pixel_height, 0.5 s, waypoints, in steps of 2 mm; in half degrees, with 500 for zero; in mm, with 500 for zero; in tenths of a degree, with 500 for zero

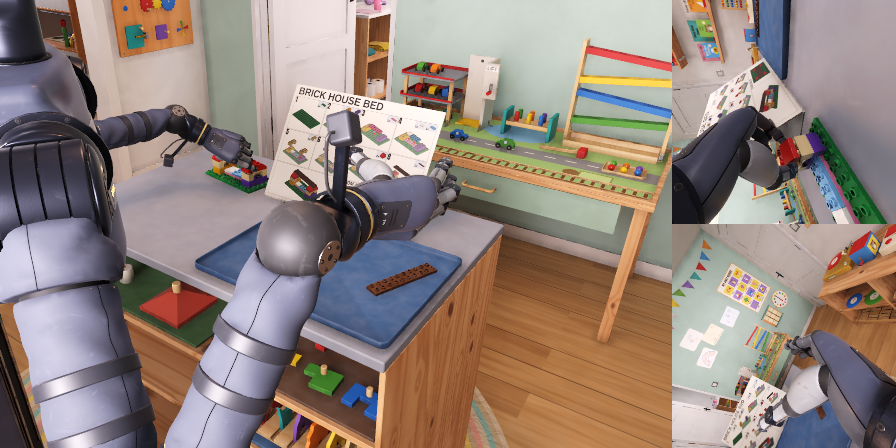R 77 247 622, 0 -3 100, 98 19 1, 96, tips 15 -12 123, 21 106 124, 4 106 125, -13 107 122, -28 104 102. L -225 580 1400, 52 65 56, -73 0 68, 15, tips 15 -26 124, 15 -66 125, 7 -45 62, -10 -43 56, -22 -42 51. Base. Camera 1421, 1 47 88, 100 -2 0

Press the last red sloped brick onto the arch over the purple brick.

R397159587 L247165421500501500486t502478493i504522493m500500500r500501500l501500500 B500500500
